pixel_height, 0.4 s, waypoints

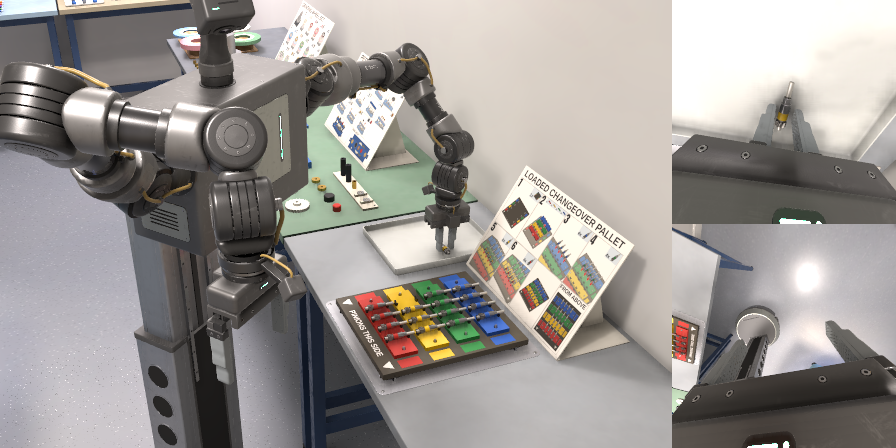R -117 645 820, 0 100 0, -52 0 -85, 110. L 280 1085 1809, 0 100 0, 94 0 33, 24. Base. Camera 1107, -1 49 87, 100 1 0

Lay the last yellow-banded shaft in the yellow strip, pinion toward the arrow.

R253347462 L444245019500501500500 B500500500
